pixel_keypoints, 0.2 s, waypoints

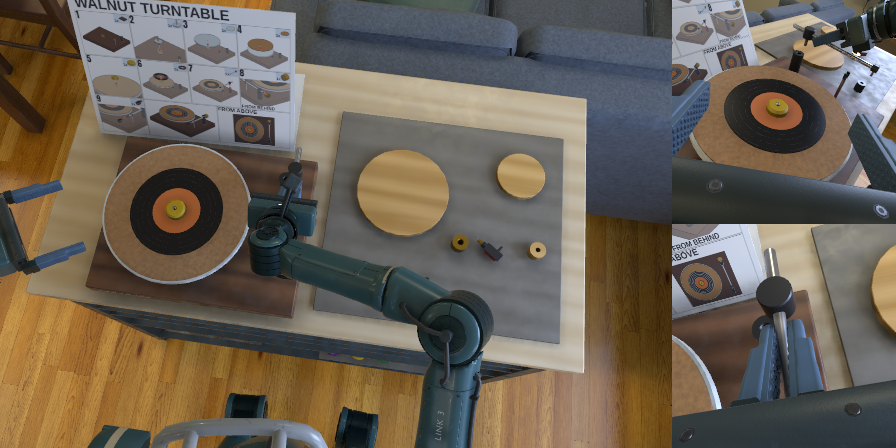R -79 -66 1062, 11 -52 85, 99 14 -4, 8. L -442 -11 951, 87 -34 37, 45 85 -28, 108. Base. Camera 1137, 0 -31 -95

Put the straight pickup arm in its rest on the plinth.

R434493505442442505452444505 L153527500
